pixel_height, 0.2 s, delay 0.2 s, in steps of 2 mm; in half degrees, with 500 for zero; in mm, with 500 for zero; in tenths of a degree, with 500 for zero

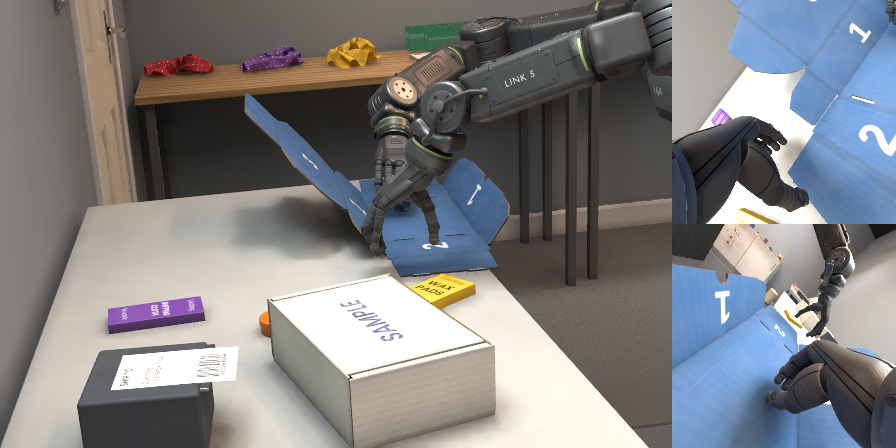R 80 449 1562, -8 97 -24, 3 -24 -97, 11, tips 16 25 106, 17 49 105, 3 49 105, -10 50 102, -23 51 92. L 70 426 1292, 14 99 -2, 97 -14 -18, 62, tips 12 -2 104, 18 -76 105, 3 -76 105, -11 -77 102, -23 -78 91. Base. Camera 1270, -2 29 96, 100 7 0

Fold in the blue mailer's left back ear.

R401207407500500500504t495497501i500500500m500499500r500500500l500500500 L406259408500500500499t500500500i500500500m500500500r500500500l500499500 B500500500
